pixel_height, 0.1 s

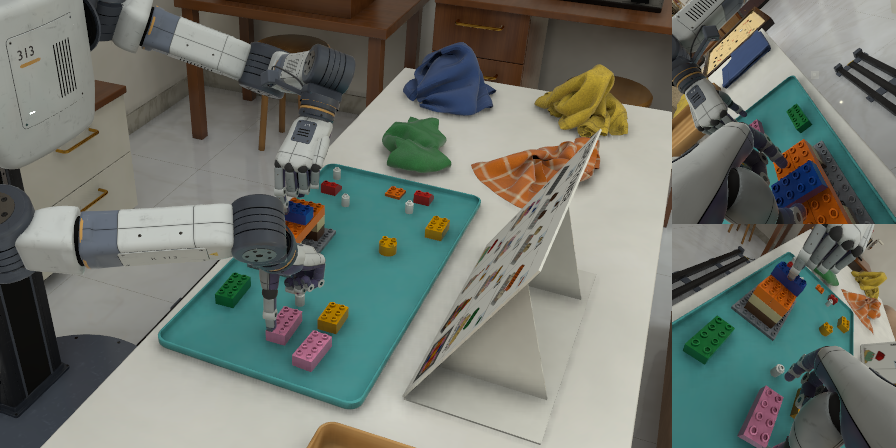R -63 745 962, 0 100 0, 37 0 93, 54, tips 15 -1 124, 15 93 125, 6 43 74, -10 40 66, -22 40 60. L -60 692 1183, -1 100 0, 39 0 92, 27, tips 15 -18 124, 15 -76 125, 6 -44 65, -10 -41 58, -22 -40 53. Camera 800, 1 53 85, 100 -2 0

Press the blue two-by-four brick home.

R284302055500500500501t500501500i500500500m500500499r500500500l500500500 L298188112500500500503t500503500i500499500m500500506r500501505l501501505
